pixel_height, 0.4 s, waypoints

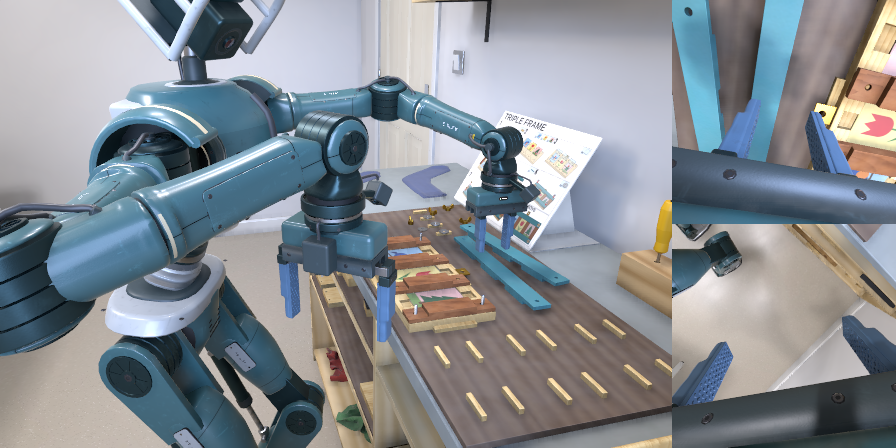R -8 321 518, 0 100 0, 89 0 -45, 110. L 313 427 956, 1 100 0, -98 0 -21, 46. Base. Camera 515, -1 36 93, 100 2 0

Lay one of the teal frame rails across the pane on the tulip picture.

R335316194 L495249066500500500500 B500500500
